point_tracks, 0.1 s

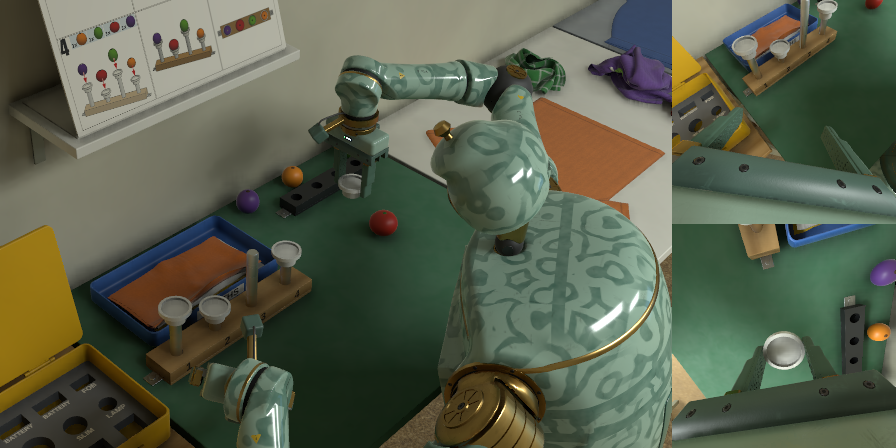R 30 -74 1786, -6 79 61, -74 -44 50, 51. L -141 229 1402, -23 10 97, 94 27 20, 110. Base. Camera 1172, 7 -79 -60
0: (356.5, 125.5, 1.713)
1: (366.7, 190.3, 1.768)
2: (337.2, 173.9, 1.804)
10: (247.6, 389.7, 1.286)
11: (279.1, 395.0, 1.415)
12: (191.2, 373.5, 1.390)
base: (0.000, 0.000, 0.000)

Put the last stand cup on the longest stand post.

0: (341.2, 129.7, 1.681)
1: (349.5, 194.6, 1.738)
2: (323.9, 180.1, 1.768)
10: (247.4, 389.8, 1.286)
11: (279.1, 395.1, 1.415)
12: (190.9, 373.5, 1.390)
